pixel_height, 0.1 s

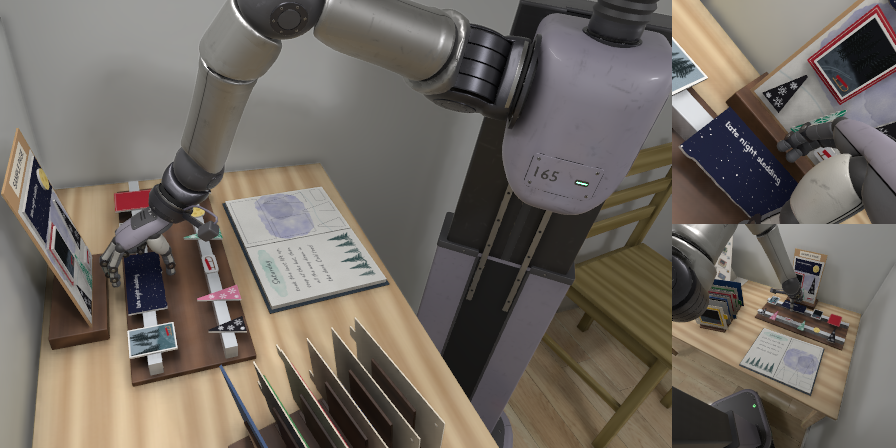R -238 575 581, 0 100 0, -94 0 -34, 67, tips 13 -1 105, 20 78 106, 5 78 106, -9 34 56. Base. Camera 623, 7 61 79, 99 -11 0

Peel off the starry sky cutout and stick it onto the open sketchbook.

R141263050500500500499t500500500i500499500m500499500r500500500 B500500500
